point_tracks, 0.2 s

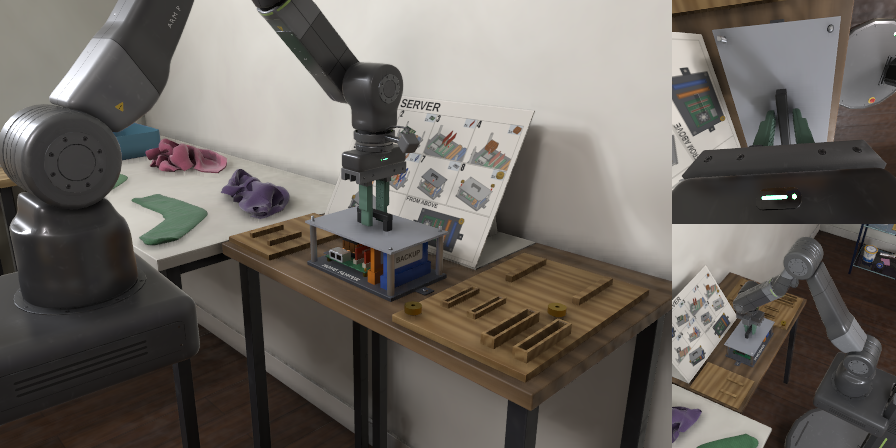R 68 -14 1089, 2 94 33, -76 23 -61, 24. Base. Camera 446, -2 -95 -32
0: (373.7, 147.5, 1.050)
1: (382.7, 212.1, 1.103)
2: (364.4, 217.7, 1.076)
base: (0.000, 0.000, 0.000)

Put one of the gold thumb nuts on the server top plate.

0: (373.6, 135.2, 1.042)
1: (382.6, 200.8, 1.095)
2: (364.2, 206.2, 1.068)
